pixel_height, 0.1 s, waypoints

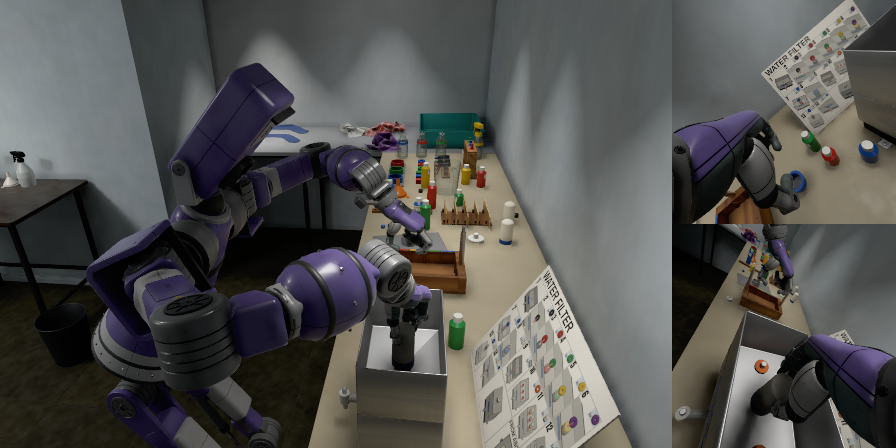R 101 566 710, 0 100 -1, 58 1 82, 34, tips 14 23 124, 24 72 125, 6 72 125, -10 40 61. L 154 584 1037, 0 100 1, -95 0 32, 23, tips 17 -20 106, 17 -73 108, 6 -44 74, -10 -40 66. Base. Camera 818, -2 43 90, 100 4 0

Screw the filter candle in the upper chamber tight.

R402330253501560500485t504527492i498485497m500486495r500501496 L407253234501501500501t500500500i500499499m500500499r500500500 B500500500
